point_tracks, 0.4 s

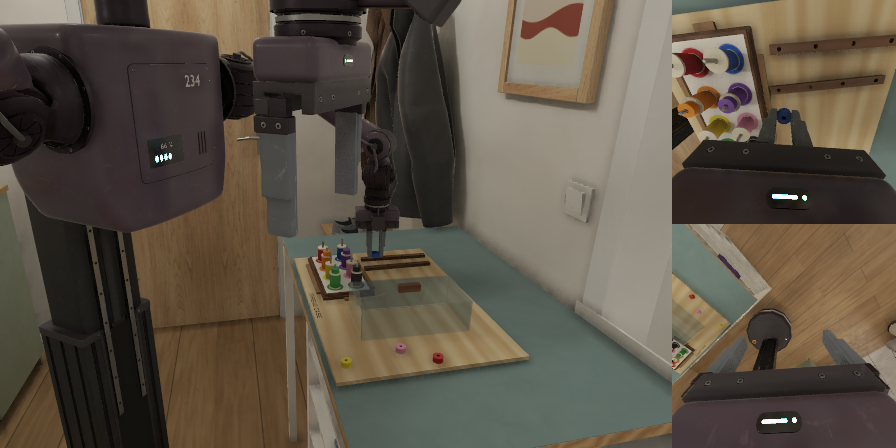R -14 -22 384, -1 94 34, -40 31 -87, 110. L 104 73 1235, -1 94 34, 100 0 3, 19. Base. Camera 559, 1 -94 -34
0: (317.4, 39.9, 0.343)
1: (347.2, 178.7, 0.440)
2: (278.0, 220.0, 0.327)
10: (375.9, 207.4, 1.194)
11: (381.6, 250.5, 1.235)
12: (366.8, 250.5, 1.234)
base: (0.000, 0.000, 0.000)

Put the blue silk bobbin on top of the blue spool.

0: (317.0, 39.9, 0.343)
1: (347.1, 178.7, 0.440)
2: (277.9, 220.1, 0.327)
10: (348.3, 189.0, 1.230)
11: (351.1, 231.4, 1.271)
12: (343.7, 231.4, 1.270)
